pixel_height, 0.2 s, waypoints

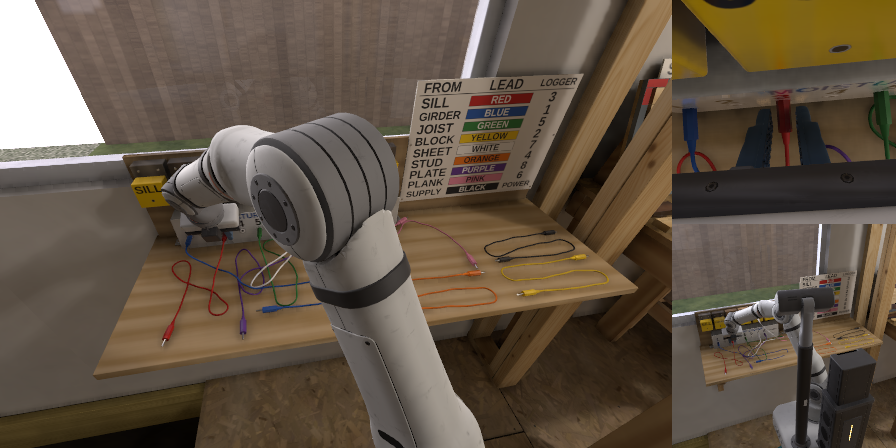R -273 466 556, -9 87 49, 99 1 17, 20. Base. Head -9 38. Camera 514, 0 61 79, 100 0 0

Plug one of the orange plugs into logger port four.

R222234053500500500506 B500500500
